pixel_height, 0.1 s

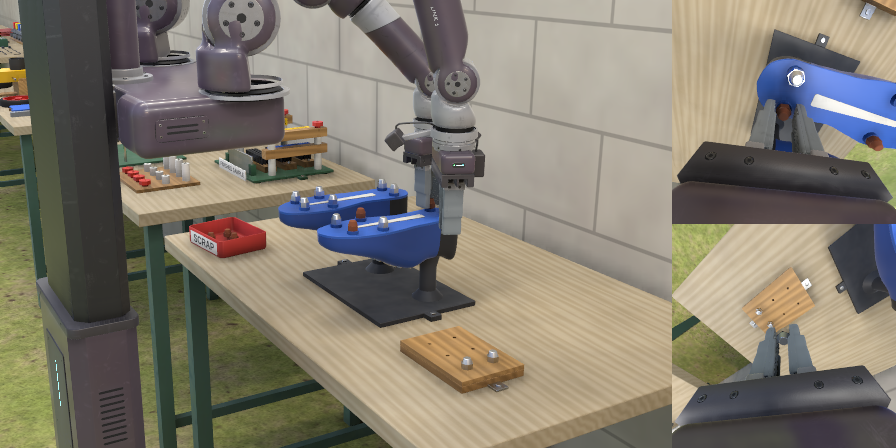R 173 408 1307, 0 100 5, -5 -5 100, 16. L 172 450 1592, 0 100 0, -81 0 -59, 25. Base. Camera 641, 0 30 95, 100 1 0

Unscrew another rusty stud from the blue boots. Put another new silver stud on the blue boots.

R449223233500464499496 L429198192500560499500 B500500500
